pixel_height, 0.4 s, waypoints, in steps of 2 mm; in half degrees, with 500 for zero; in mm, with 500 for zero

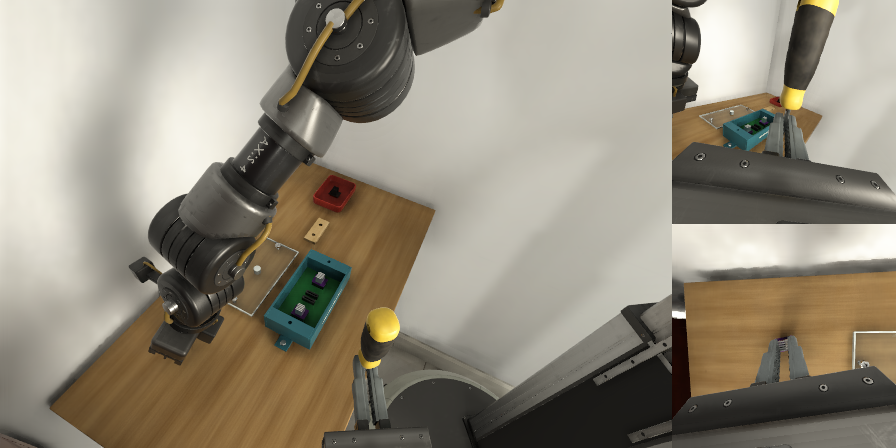R -199 559 246, -36 93 9, 25 0 97, 13. L 78 433 163, -7 1 100, 100 0 7, 5. Camera 1326, 7 73 68, 100 -10 0

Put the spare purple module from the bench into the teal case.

R178336386500499501487 L363366447500500500495
